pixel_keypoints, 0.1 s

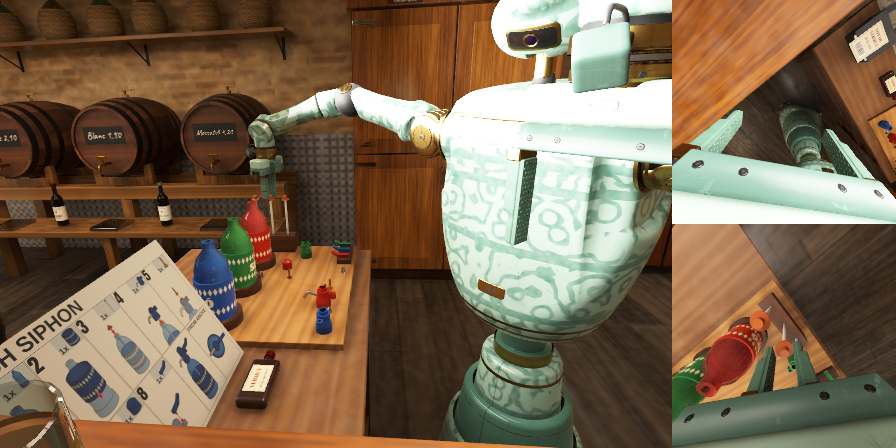R -218 -97 1273, 4 95 32, 50 -30 81, 25. L 195 20 296, 3 95 32, -56 -25 79, 110. Base. Camera 531, -4 -94 -33

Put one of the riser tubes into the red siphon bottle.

R430401501430457504437453497 L784288500
